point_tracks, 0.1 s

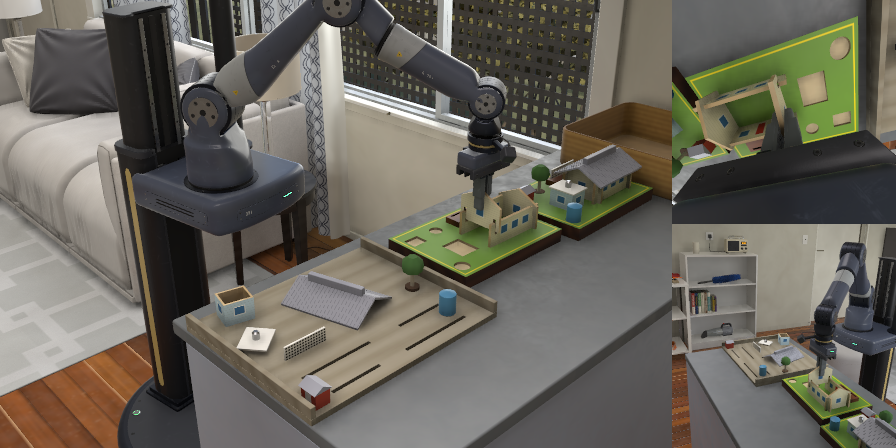R 299 -44 1658, 3 89 45, -77 31 -55, 5. Base. Camera 822, -3 -89 -44
0: (483.6, 147.1, 1.604)
1: (484.6, 199.9, 1.665)
2: (476.4, 203.4, 1.651)
base: (0.000, 0.000, 0.000)

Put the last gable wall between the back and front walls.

0: (483.2, 149.9, 1.606)
1: (483.4, 202.9, 1.666)
2: (476.8, 205.8, 1.655)
